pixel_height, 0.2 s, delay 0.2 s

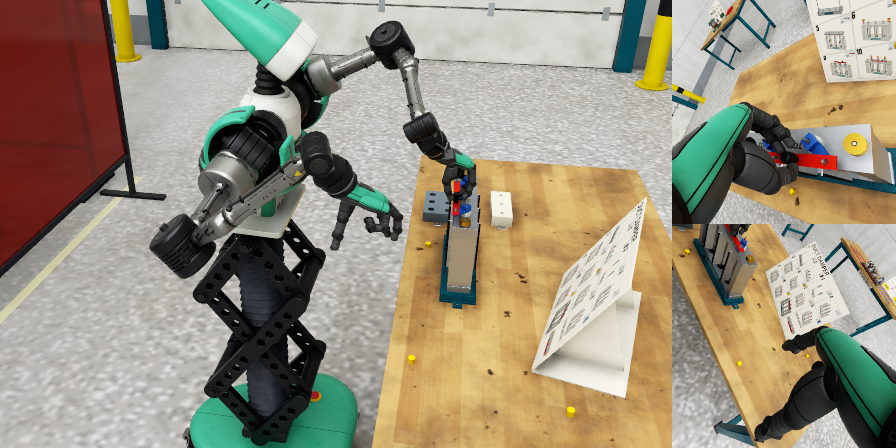R 54 660 1134, -2 100 0, 91 2 41, 96, tips 15 -12 123, 23 101 126, 6 106 125, -10 40 66, -21 39 59. L 297 762 1524, 1 100 10, -92 5 -39, 18, tips 15 -30 124, 24 -63 125, 6 -63 125, -10 -40 66, -21 -39 59. Base. Camera 1012, 0 49 87, 100 0 0

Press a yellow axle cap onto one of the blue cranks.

R377234350500487500476t499519502i501490500m500486501r500500500l500500500 L457185272500501500499t500500500i500500500r500500501l500500500 B500500500
